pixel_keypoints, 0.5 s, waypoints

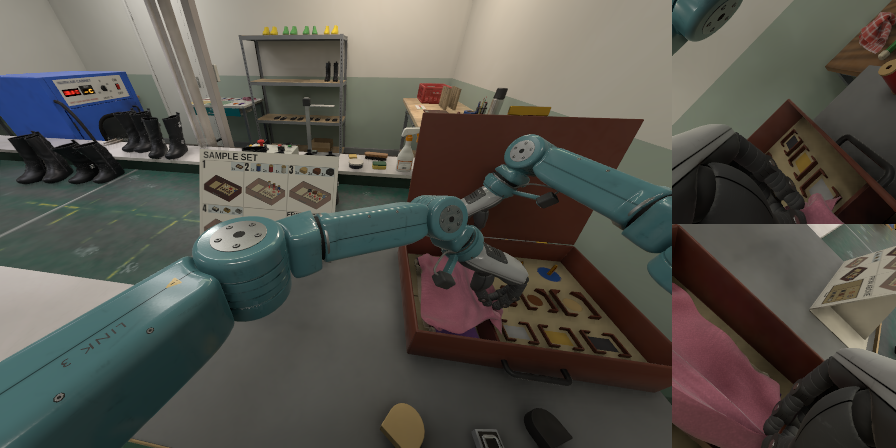R 321 39 565, 21 80 56, -96 6 27, 0, tips 16 41 123, 22 55 125, 4 54 125. L 294 146 425, 20 80 57, -96 7 25, 0, tips 16 -42 123, 22 -55 125, 4 -52 123. Base. Head 0 37. Camera 490, 0 -80 -60

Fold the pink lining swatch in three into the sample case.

R628463507624524510615524509t501511496i498492497m500496498 L662547512639615511651615513t501491497i499510496m500499500 E500500
